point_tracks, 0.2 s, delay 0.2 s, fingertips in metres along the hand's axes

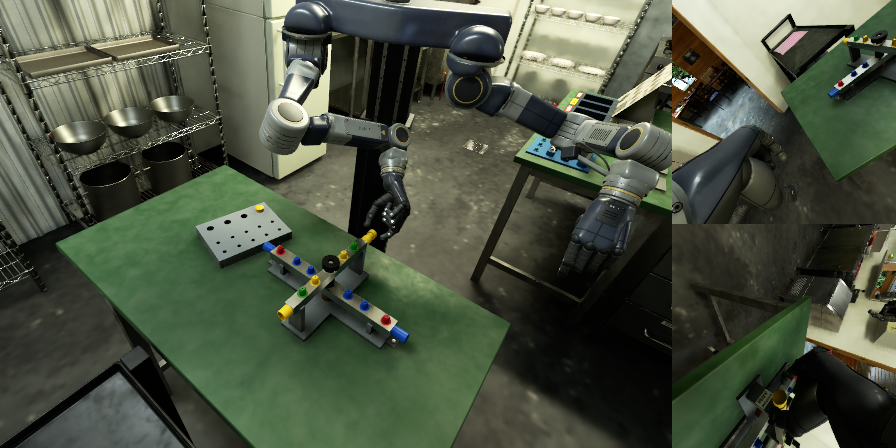R 101 13 904, -65 75 -8, 74 62 -26, 21, tips 15 22 124, 15 72 126, 6 44 74, -10 40 65, -22 40 58. L 432 76 684, -7 77 64, 62 -47 63, 20, tips 15 -22 124, 15 -72 125, 7 -43 74, -10 -41 65, -21 -39 60. Base. Camera 1527, 6 -77 -64
0: (406.4, 192.0, 0.914)
1: (369.3, 223.1, 0.910)
2: (382.0, 233.3, 0.899)
3 thumb: (0.015, 0.022, 0.124)
4 index: (0.015, 0.072, 0.126)
5 middle: (0.006, 0.044, 0.074)
6 ring: (-0.010, 0.040, 0.065)
7 little: (-0.022, 0.040, 0.058)
10: (599.3, 213.7, 0.607)
11: (567.8, 258.0, 0.697)
12: (563.0, 269.6, 0.671)
13 thumb: (0.015, -0.022, 0.124)
14 index: (0.015, -0.072, 0.125)
15 middle: (0.007, -0.043, 0.074)
16 ring: (-0.010, -0.041, 0.065)
17 little: (-0.021, -0.039, 0.060)
base: (0.000, 0.000, 0.000)

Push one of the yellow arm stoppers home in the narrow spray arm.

0: (399.7, 185.2, 0.922)
1: (362.9, 215.9, 0.918)
2: (375.4, 225.9, 0.907)
7 little: (-0.021, 0.039, 0.060)
10: (599.2, 213.5, 0.607)
11: (567.8, 257.9, 0.697)
12: (563.0, 269.5, 0.671)
13 thumb: (0.014, -0.022, 0.124)
17 little: (-0.022, -0.039, 0.059)
